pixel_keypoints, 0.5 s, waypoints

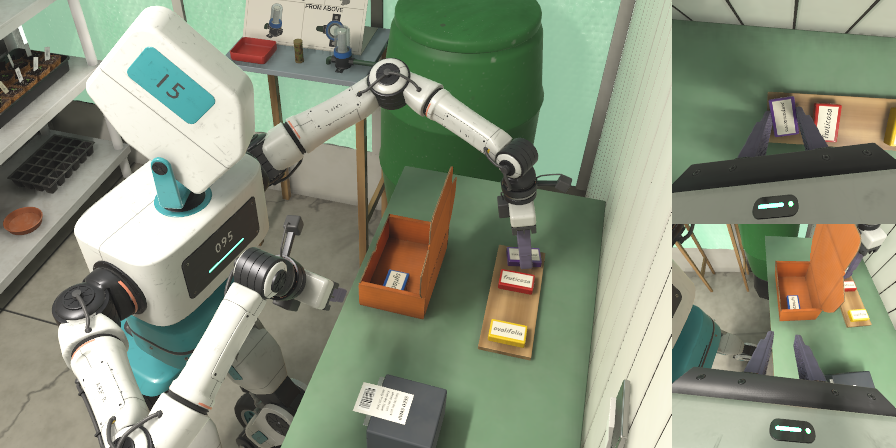R -14 117 1244, 37 18 91, 85 32 -41, 38. L 404 64 1499, 23 73 64, -10 67 -73, 45. Base. Camera 1105, -4 -74 -68

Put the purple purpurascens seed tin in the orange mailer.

R463586500 L686459481691536484688510479
